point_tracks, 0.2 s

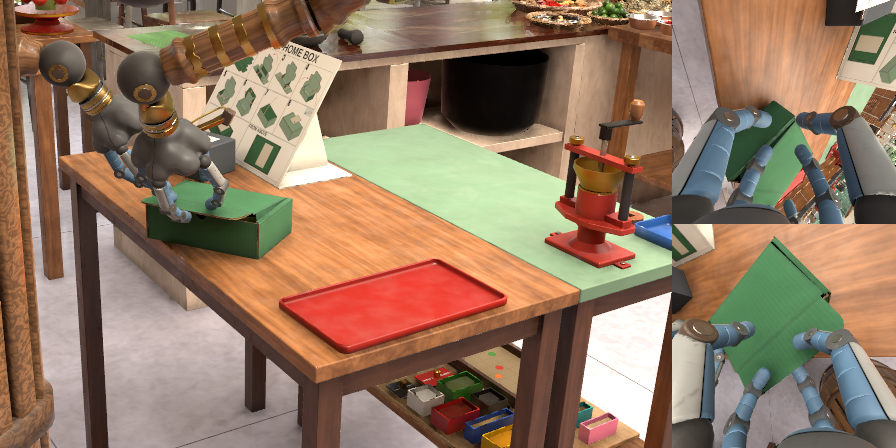R -256 -40 1746, 14 65 74, -32 74 -59, 74, tips 0 -67 179, 37 -6 178, 2 26 182, -38 -5 177. L -325 -101 1917, 57 65 50, 3 -62 78, 56, tips 0 37 179, 38 0 179, 0 -39 179, -37 0 179. Base. Camera 724, 4 -93 -37
0: (170.5, 151.4, 1.657)
1: (199.4, 180.6, 1.774)
2: (177.3, 219.8, 1.719)
3: (0.000, -0.067, 0.179)
4: (0.037, -0.006, 0.178)
5: (0.002, 0.026, 0.182)
6: (-0.038, -0.005, 0.177)
10: (122.9, 126.7, 1.856)
11: (168.4, 159.1, 1.946)
12: (162.0, 182.3, 1.887)
13: (0.000, 0.037, 0.179)
14: (0.038, 0.000, 0.179)
15: (0.000, -0.039, 0.179)
16: (-0.037, 0.000, 0.179)
base: (0.000, 0.000, 0.000)

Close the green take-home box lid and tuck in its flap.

0: (168.6, 160.9, 1.662)
1: (195.4, 192.9, 1.774)
2: (176.6, 225.9, 1.727)
4: (0.036, 0.003, 0.178)
5: (-0.003, 0.015, 0.177)
6: (-0.041, 0.004, 0.180)
10: (123.2, 131.7, 1.859)
11: (169.3, 159.2, 1.962)
12: (160.2, 192.4, 1.879)
13: (0.000, 0.038, 0.179)
15: (0.018, -0.068, 0.183)
